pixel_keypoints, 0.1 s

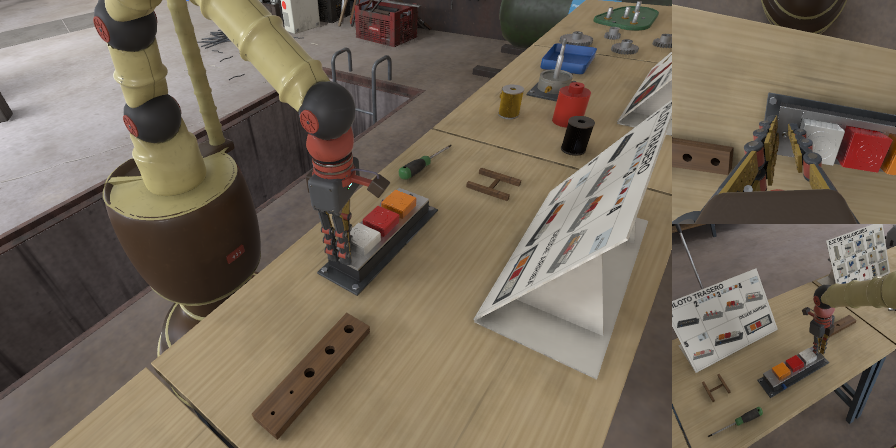R 12 46 813, 9 76 64, 44 -61 66, 18. Base. Camera 628, -8 -76 -65

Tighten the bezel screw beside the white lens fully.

R500461501505546500506528499 B500500500
